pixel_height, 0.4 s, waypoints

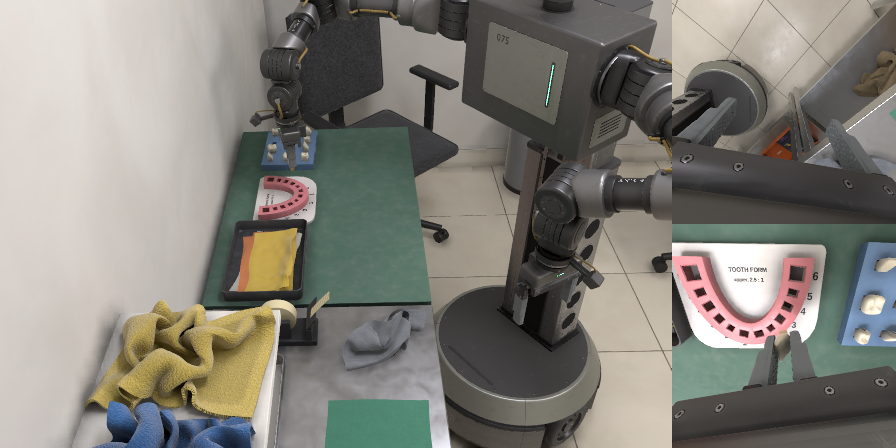R -169 990 1514, 0 100 1, -22 -1 97, 16. L 361 948 894, 0 100 1, -89 0 -45, 108. Base. Camera 1096, -3 63 78, 100 5 0

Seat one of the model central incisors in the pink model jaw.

R296171104500443500484 L542305148 B500500500
